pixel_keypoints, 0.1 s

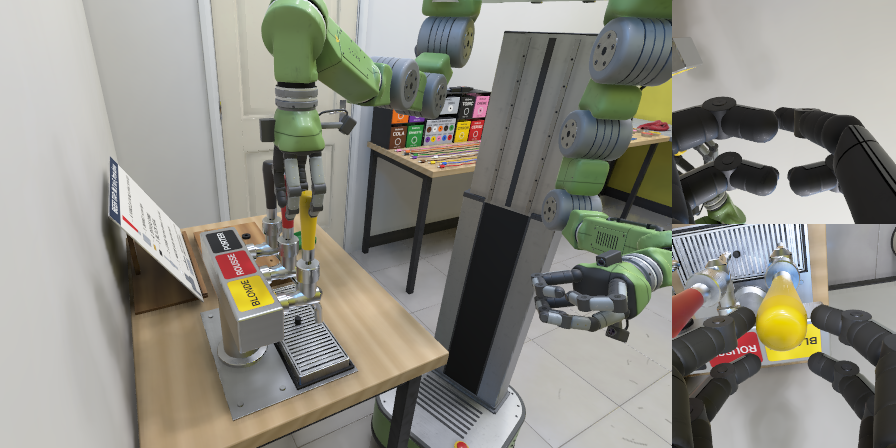R -61 -32 603, -4 89 45, 35 43 -83, 35, tips 18 -26 146, 18 25 146, -18 25 146, -18 -25 147. L 282 121 501, -91 28 -29, 33 10 -94, 0, tips 0 0 147, 18 -11 108, -18 -11 108, -18 11 108. Base. Camera 605, 4 -89 -45

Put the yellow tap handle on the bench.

R460354514465455518457476507t500500500i500500500m500500500r500501499 L773590500i500499501m500499500r500500501 B500500500
